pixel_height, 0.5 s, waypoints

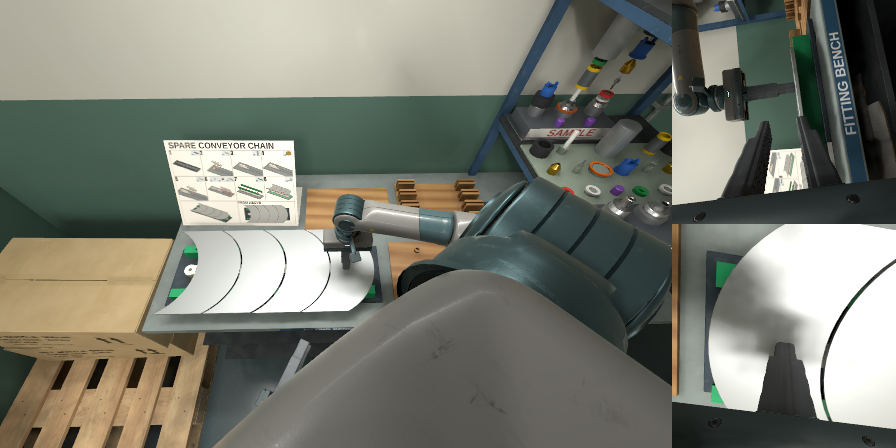R 31 785 413, 0 100 0, -100 0 -2, 0. L -82 778 173, 40 -4 91, 1 100 3, 30. Base. Head -43 54. Camera 853, 0 81 59, 100 0 0

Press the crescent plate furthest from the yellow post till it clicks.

R344263070 L303345074500500500500
